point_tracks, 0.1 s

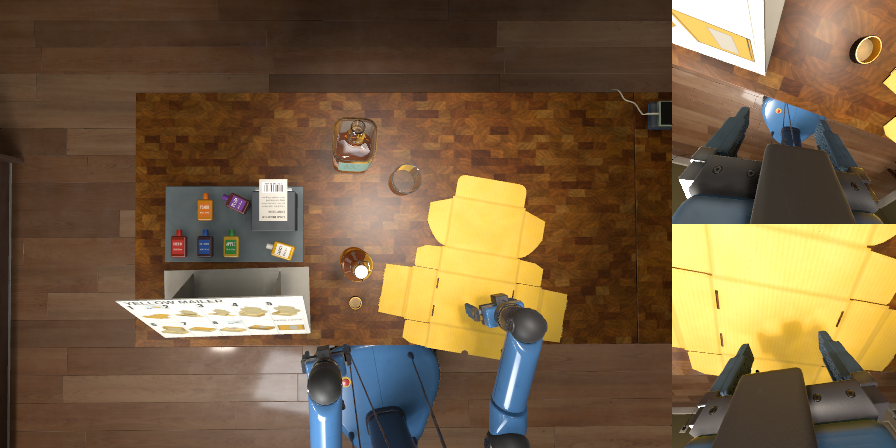R 412 222 1092, -1 1 100, 98 -18 1, 94. L -25 352 1088, -1 2 100, 98 -18 1, 94. Base. Camera 1175, 1 -2 -100
0: (505.4, 314.1, 0.972)
1: (465.8, 308.4, 1.092)
2: (506.9, 300.9, 1.093)
10: (324.9, 368.3, 0.968)
11: (346.4, 349.2, 1.089)
12: (305.0, 356.7, 1.088)
base: (0.000, 0.000, 0.000)

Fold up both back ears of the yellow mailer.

0: (506.5, 313.7, 0.974)
1: (466.7, 308.1, 1.093)
2: (507.7, 300.6, 1.095)
10: (326.2, 368.0, 0.968)
11: (347.4, 348.9, 1.089)
12: (306.0, 356.5, 1.087)
base: (0.001, -0.024, -0.015)
